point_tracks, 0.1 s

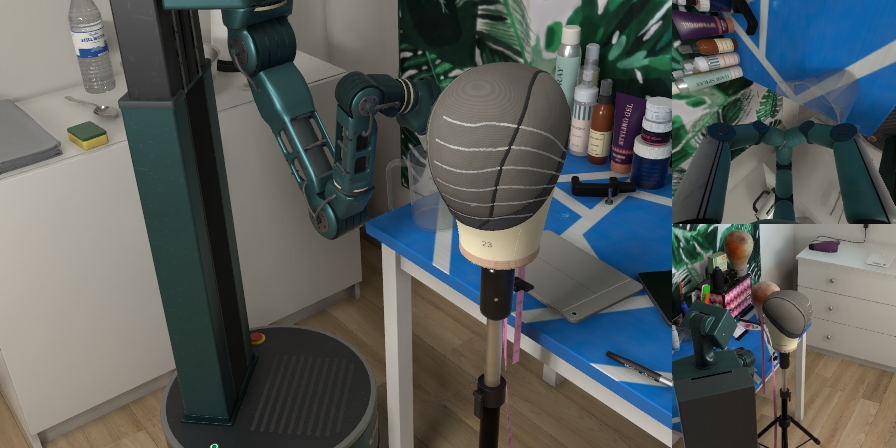R 196 -174 1492, 42 32 85, -84 50 23, 0, tips 0 -8 136, 6 4 136, -6 4 135. Camera 833, -6 -86 -51
0: (417.3, 102.1, 1.390)
1: (443.4, 127.7, 1.490)
2: (434.2, 133.3, 1.494)
3: (0.000, -0.008, 0.136)
4: (0.006, 0.004, 0.136)
5: (-0.006, 0.004, 0.135)

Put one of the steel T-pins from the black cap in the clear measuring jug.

0: (422.6, 96.7, 1.408)
1: (440.9, 125.8, 1.512)
2: (431.7, 131.1, 1.514)
3: (0.000, -0.006, 0.135)
4: (0.002, 0.002, 0.132)
5: (-0.002, 0.001, 0.132)
